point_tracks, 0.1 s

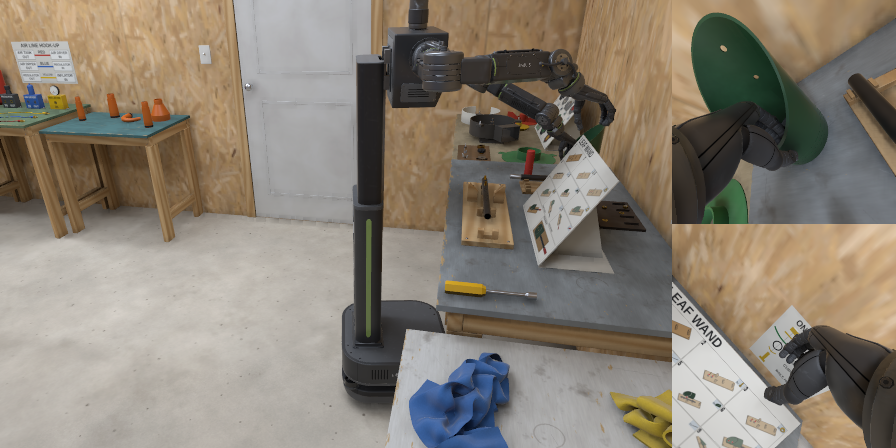R 675 -266 1301, 24 88 42, 97 -21 -11, 45, tips 12 11 105, 18 67 105, 3 68 105, -11 68 102, -23 70 92. L 909 -258 1951, 3 90 43, -100 5 -4, 11, tips 13 -27 105, 18 -51 105, 4 -50 105, -10 -51 102, -23 -58 92. Base. Camera 1595, -3 -90 -43
0: (589.9, 76.9, 1.251)
1: (578.2, 125.2, 1.305)
2: (603.3, 119.5, 1.298)
3: (0.012, 0.011, 0.105)
4: (0.018, 0.067, 0.105)
5: (0.003, 0.068, 0.105)
6: (-0.011, 0.068, 0.102)
7: (-0.023, 0.070, 0.092)
10: (570.0, 128.1, 1.900)
11: (560.8, 158.1, 1.951)
12: (568.4, 157.7, 1.952)
13: (0.013, -0.027, 0.105)
14: (0.018, -0.051, 0.105)
15: (0.004, -0.050, 0.105)
16: (-0.010, -0.051, 0.102)
17: (-0.023, -0.058, 0.092)
base: (0.000, 0.000, 0.000)

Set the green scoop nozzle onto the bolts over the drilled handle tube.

0: (589.8, 76.9, 1.251)
1: (578.2, 125.2, 1.305)
2: (603.3, 119.5, 1.298)
10: (569.9, 128.0, 1.900)
11: (562.0, 158.0, 1.951)
12: (567.2, 157.8, 1.952)
13: (0.012, -0.033, 0.105)
14: (0.018, -0.046, 0.105)
15: (0.004, -0.045, 0.105)
16: (-0.010, -0.046, 0.102)
17: (-0.023, -0.059, 0.092)
